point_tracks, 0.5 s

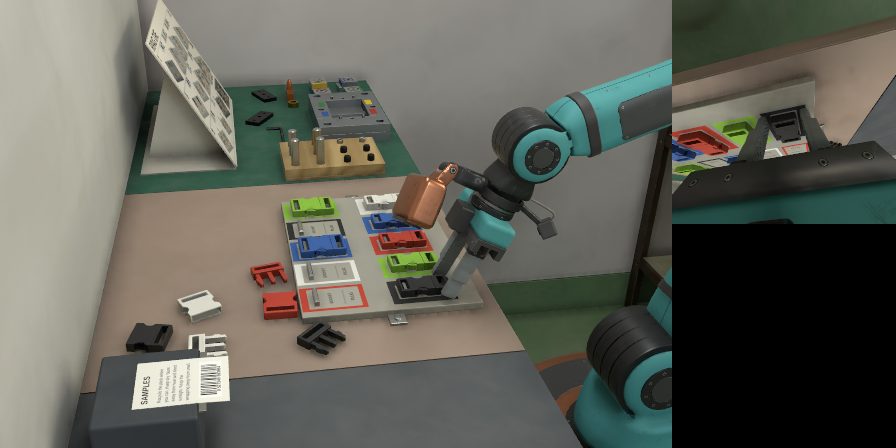R 158 78 1106, -45 82 36, 15 46 -87, 44. Camera 614, -1 -88 -47
0: (488.9, 208.3, 1.063)
1: (439.3, 266.3, 1.134)
2: (451.6, 289.9, 1.078)

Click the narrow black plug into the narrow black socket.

0: (489.3, 196.1, 1.054)
1: (439.6, 255.8, 1.125)
2: (453.0, 279.0, 1.069)
